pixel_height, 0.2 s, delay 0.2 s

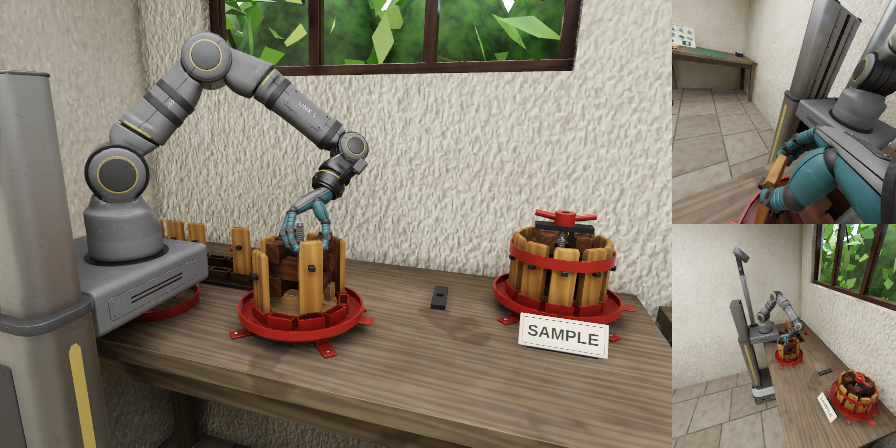R -47 246 777, 14 87 -48, -96 0 -27, 39, tips 13 13 104, 20 65 105, 5 65 105. Base. Camera 444, 0 26 97, 100 0 0

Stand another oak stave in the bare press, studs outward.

R308246194500501500485t501514498i499493499m500493498 B500500500
